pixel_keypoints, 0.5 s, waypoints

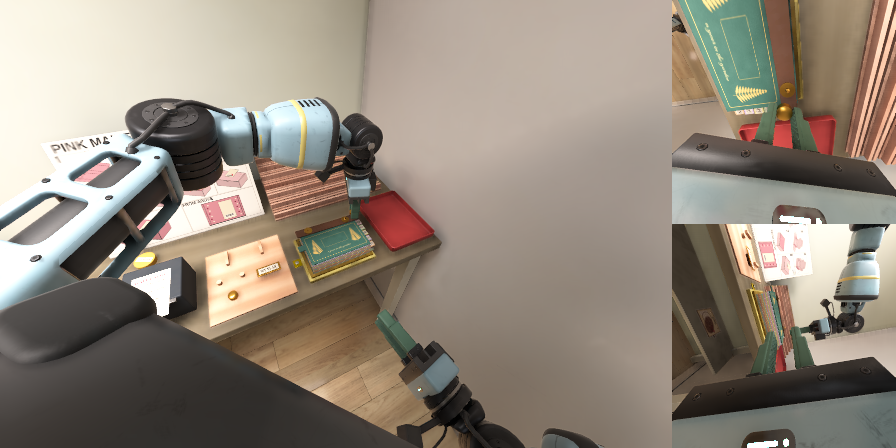R 89 179 413, -56 -60 57, -1 -68 -73, 22. L 49 -37 608, 0 68 73, -6 -73 68, 21. Base. Head 22 47. Camera 514, 0 -68 -73

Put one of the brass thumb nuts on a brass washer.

R601741498545650499548637500 L510428508508479496509486519 B500500500 E499500
